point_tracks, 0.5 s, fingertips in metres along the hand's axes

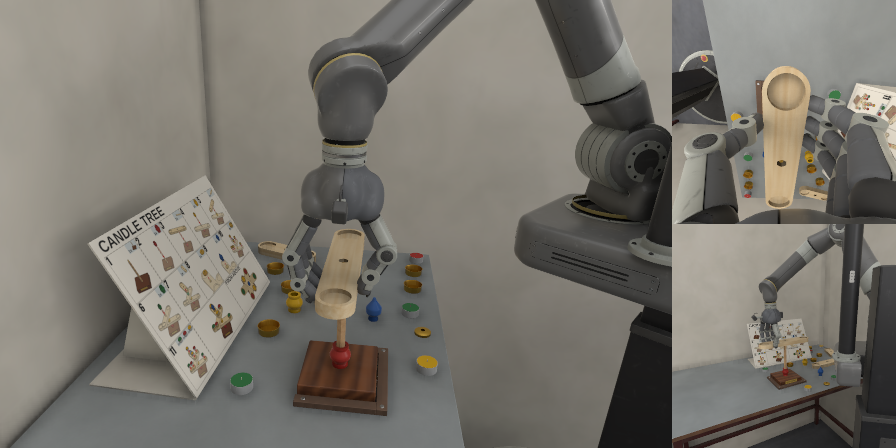R 4 81 689, -3 93 36, -99 -7 9, 50, tips 0 -37 175, 30 36 178, 0 36 178, -30 36 178. Base. Camera 544, 3 -94 -34
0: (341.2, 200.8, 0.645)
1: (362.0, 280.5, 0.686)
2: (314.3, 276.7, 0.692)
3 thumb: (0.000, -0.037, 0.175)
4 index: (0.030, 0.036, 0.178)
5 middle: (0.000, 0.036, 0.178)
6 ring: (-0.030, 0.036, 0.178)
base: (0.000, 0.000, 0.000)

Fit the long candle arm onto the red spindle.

0: (341.5, 248.8, 0.670)
1: (356.3, 322.2, 0.712)
2: (320.2, 319.4, 0.716)
3 thumb: (0.000, -0.015, 0.169)
4 index: (0.030, 0.023, 0.175)
5 middle: (0.000, 0.023, 0.175)
6 ring: (-0.030, 0.023, 0.175)
